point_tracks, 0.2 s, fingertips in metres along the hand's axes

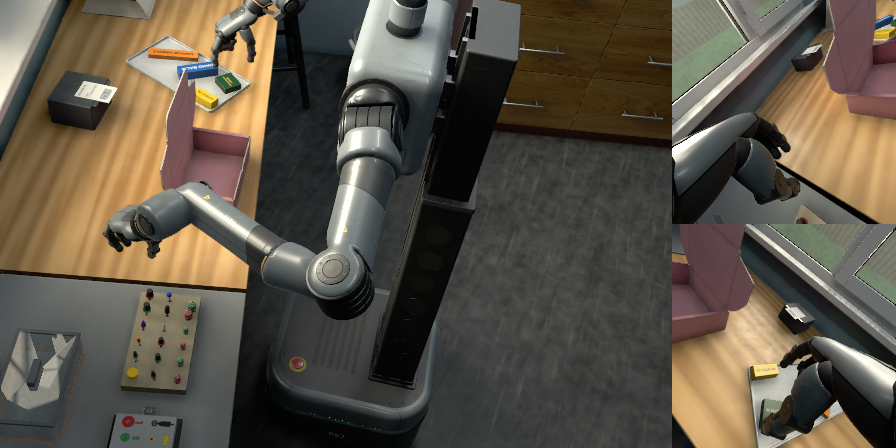R -261 -418 1972, -8 73 68, -96 12 -25, 50, tips 17 1 124, 28 91 125, 6 44 75, -13 40 67. L -384 40 1541, -6 61 79, 80 50 -32, 39, tips 16 -19 124, 26 -74 125, 6 -74 125, -15 -75 121. Base. Camera 2095, 11 -66 -74
0: (231.3, 14.2, 1.890)
1: (245.3, 56.5, 1.980)
2: (217.8, 58.4, 1.963)
3 thumb: (0.017, 0.001, 0.124)
4 index: (0.028, 0.091, 0.125)
5 middle: (0.006, 0.044, 0.075)
6 ring: (-0.013, 0.040, 0.067)
10: (131.4, 205.4, 1.446)
11: (151.0, 251.1, 1.531)
12: (129.5, 235.8, 1.550)
13 thumb: (0.016, -0.019, 0.124)
14 index: (0.026, -0.074, 0.125)
15 middle: (0.006, -0.074, 0.125)
16 ring: (-0.015, -0.075, 0.121)
base: (0.000, 0.000, 0.000)

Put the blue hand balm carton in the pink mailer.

0: (231.0, 14.3, 1.890)
1: (245.1, 56.6, 1.980)
2: (217.6, 58.5, 1.963)
6 ring: (-0.013, 0.040, 0.066)
10: (131.1, 205.4, 1.446)
11: (150.8, 251.2, 1.532)
12: (129.2, 235.8, 1.551)
13 thumb: (0.017, -0.019, 0.124)
15 middle: (0.006, -0.075, 0.125)
